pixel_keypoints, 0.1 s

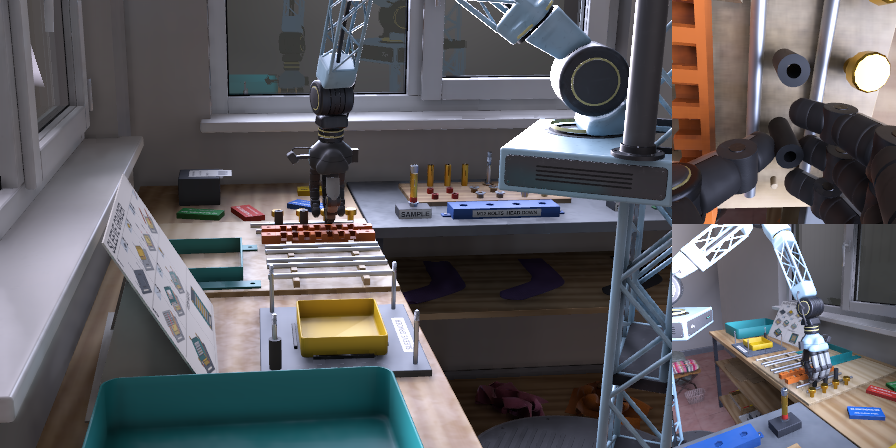R -16 -33 2169, -2 92 38, -15 -38 91, 15, tips 0 -18 175, 30 12 176, 0 20 179, -30 12 176. Base. Camera 627, 0 -96 -28

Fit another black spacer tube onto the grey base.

R493396498494470501492465495t500508497i500500500m500489496r500500500
